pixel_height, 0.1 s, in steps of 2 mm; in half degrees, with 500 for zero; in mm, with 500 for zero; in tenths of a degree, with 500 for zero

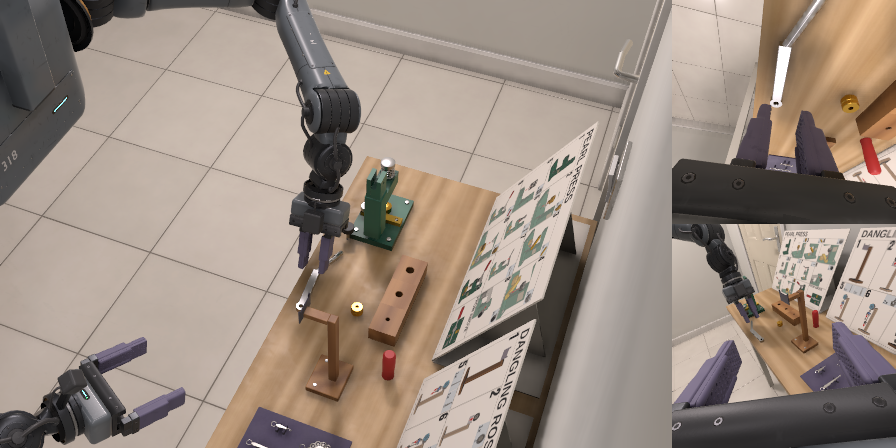R -254 1057 651, 77 21 60, 62 0 -79, 94. L -44 1234 990, -13 91 -40, 94 -2 -34, 28. Base. Camera 2114, 0 75 66, 100 0 0

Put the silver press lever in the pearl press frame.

R156372529 L312264437502496501500 B500500500
